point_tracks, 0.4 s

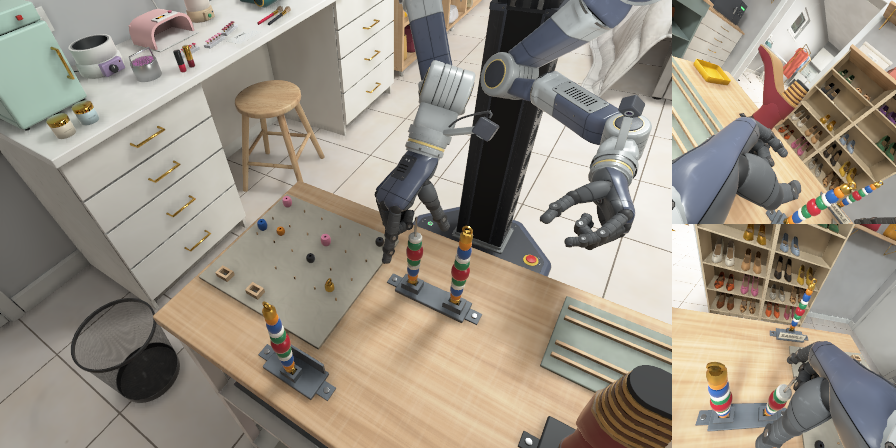R 128 26 685, 25 84 47, -85 43 -31, 72, tips 16 -12 123, 15 105 124, 7 44 74, -10 40 66, -21 39 60. L 331 7 624, -91 41 -4, -32 -65 68, 21, tips 16 -21 125, 15 -72 125, 7 -44 74, -10 -40 66, -22 -39 60. Base. Camera 652, -9 -70 -71
0: (401.1, 172.1, 0.628)
1: (436.6, 227.0, 0.699)
2: (391.6, 252.3, 0.670)
3: (0.016, -0.012, 0.123)
4: (0.015, 0.105, 0.124)
5: (0.007, 0.044, 0.074)
6: (-0.010, 0.040, 0.066)
7: (-0.021, 0.039, 0.060)
10: (633.6, 194.1, 0.628)
11: (551.6, 218.6, 0.638)
12: (571.0, 237.3, 0.610)
13: (0.016, -0.021, 0.125)
14: (0.015, -0.072, 0.125)
15: (0.007, -0.044, 0.074)
16: (-0.010, -0.040, 0.066)
17: (-0.022, -0.039, 0.060)
base: (0.000, 0.000, 0.000)

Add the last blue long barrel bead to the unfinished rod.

0: (390.2, 159.9, 0.638)
1: (421.3, 218.1, 0.706)
2: (386.6, 236.8, 0.684)
3: (0.015, 0.003, 0.124)
4: (0.015, 0.090, 0.125)
5: (0.007, 0.044, 0.073)
10: (633.8, 194.1, 0.628)
11: (551.7, 218.6, 0.638)
12: (571.1, 237.3, 0.610)
14: (0.015, -0.071, 0.125)
15: (0.007, -0.044, 0.073)
17: (-0.021, -0.039, 0.060)
